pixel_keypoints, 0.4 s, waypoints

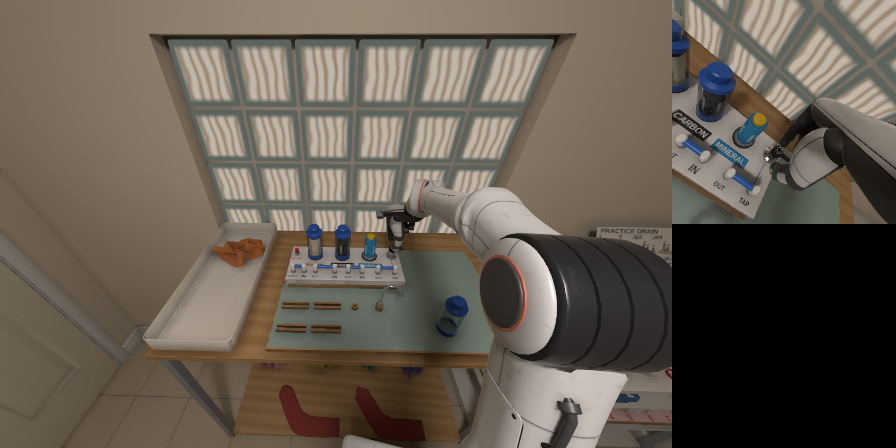R 205 64 846, 3 81 59, -6 -59 81, 19, tips 21 38 176, 22 95 178, 9 62 105, -14 57 93, -31 55 84. Base. Camera 697, 0 -81 -58

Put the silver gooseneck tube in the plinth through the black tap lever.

R559495376554545393552535386t499504500i499496500m500500501r500500501l501500500 B500500500
